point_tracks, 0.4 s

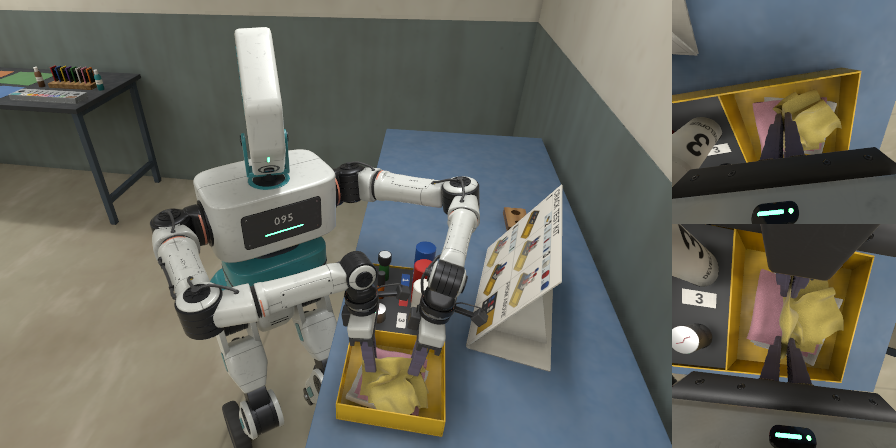R 79 311 1021, 14 85 50, -19 52 -83, 11. L 173 317 1009, -15 83 54, -19 52 -84, 4. Base. Camera 888, -1 -82 -57
0: (364.4, 322.1, 0.961)
1: (371.0, 356.7, 1.034)
2: (369.3, 367.4, 1.009)
10: (427.3, 328.4, 0.944)
11: (413.1, 370.8, 0.999)
12: (413.6, 362.2, 1.020)
base: (0.000, 0.000, 0.000)

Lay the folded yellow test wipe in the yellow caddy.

0: (364.2, 323.7, 0.961)
1: (371.6, 352.4, 1.047)
2: (368.8, 370.4, 1.007)
10: (427.3, 329.9, 0.944)
11: (412.7, 375.0, 0.994)
12: (413.9, 356.6, 1.035)
